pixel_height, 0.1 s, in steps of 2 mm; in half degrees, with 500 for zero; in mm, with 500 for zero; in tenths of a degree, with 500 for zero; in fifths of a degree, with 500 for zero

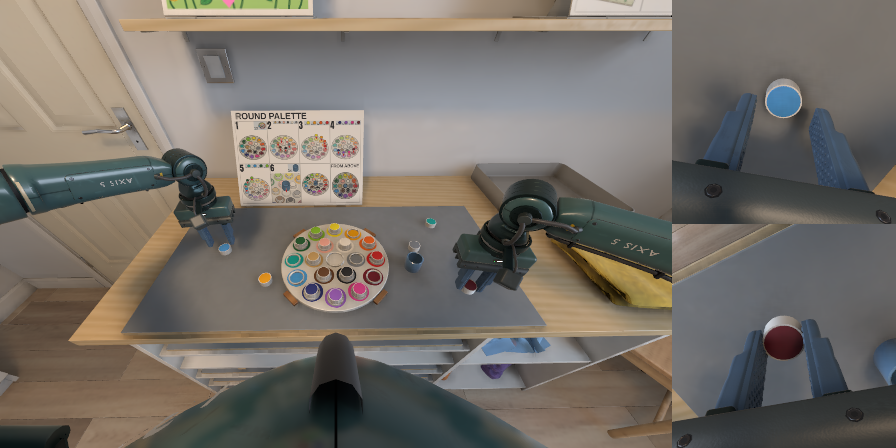R 281 413 257, 0 100 -1, -99 0 17, 28. L -300 429 396, -1 100 -1, -98 -1 -17, 42. Base. Head 0 43. Camera 1308, 0 68 73, 100 0 0

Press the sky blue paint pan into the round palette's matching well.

R442277448500500500473 L220239439 E499500
